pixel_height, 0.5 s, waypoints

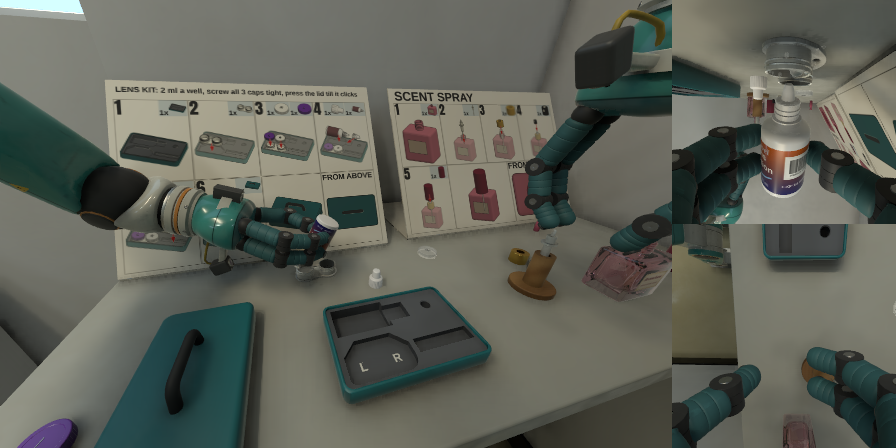R 228 86 181, 0 100 -1, -30 1 95, 32, tips 0 -25 145, 12 24 147, -12 24 147. L -28 151 272, 96 27 11, -11 0 99, 26, tips 0 22 145, 12 -21 146, -12 -21 146. Base. Head -14 26. Camera 216, 0 44 90, 100 0 0

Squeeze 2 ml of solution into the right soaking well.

R590221131500500500501t500499500i500500500m500500500 L315235066500500500486t500488495i500511496m500509497 E500499
